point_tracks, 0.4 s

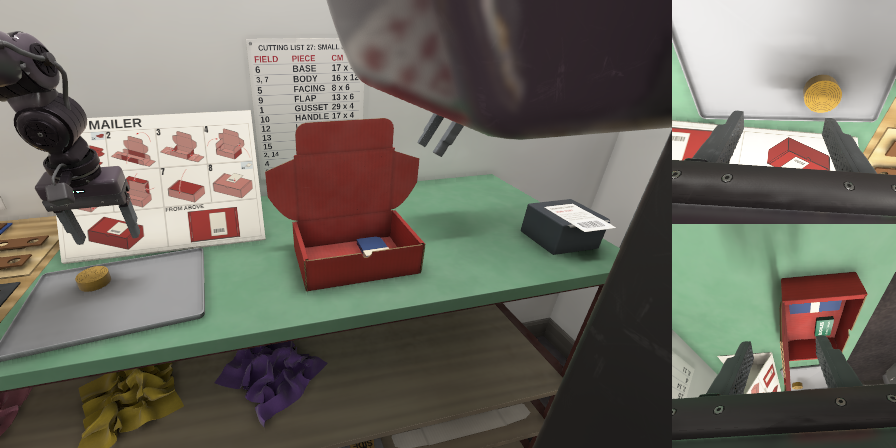R 202 -167 759, -48 82 31, 25 46 -85, 62. L -405 16 637, -5 76 65, -97 12 -21, 78. Base. Camera 434, 0 -88 -48
0: (464.7, 90.8, 0.722)
1: (422.1, 138.6, 0.794)
2: (440.4, 149.4, 0.725)
10: (78.0, 174.6, 0.559)
11: (75.2, 235.6, 0.626)
12: (136.1, 228.6, 0.647)
base: (0.000, 0.000, 0.000)

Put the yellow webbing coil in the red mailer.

0: (464.6, 90.8, 0.723)
1: (422.1, 138.6, 0.794)
2: (440.3, 149.3, 0.725)
10: (52.7, 198.4, 0.576)
11: (52.4, 255.1, 0.644)
12: (112.5, 247.8, 0.665)
